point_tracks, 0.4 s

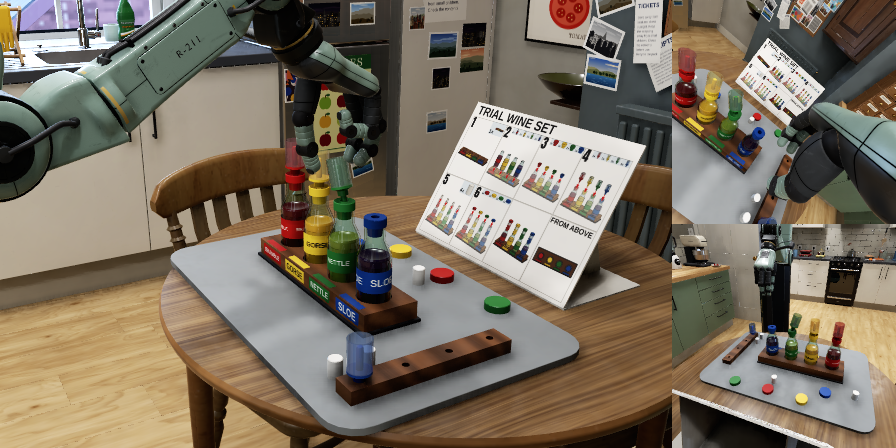R -2 -92 1017, -1 93 36, 81 -21 55, 50, tips 20 22 148, 31 91 150, 8 91 150, -13 48 79. Base. Camera 576, 0 -94 -35
0: (334.0, 65.6, 0.974)
1: (312.4, 159.2, 0.998)
2: (354.1, 151.2, 1.036)
3: (0.020, 0.022, 0.148)
4: (0.031, 0.091, 0.150)
5: (0.008, 0.091, 0.150)
6: (-0.013, 0.048, 0.079)
base: (0.000, 0.000, 0.000)

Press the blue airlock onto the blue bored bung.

0: (334.4, 66.0, 0.976)
1: (312.6, 159.5, 0.999)
2: (354.5, 151.6, 1.038)
6: (-0.013, 0.048, 0.080)
base: (-0.015, 0.000, 0.000)
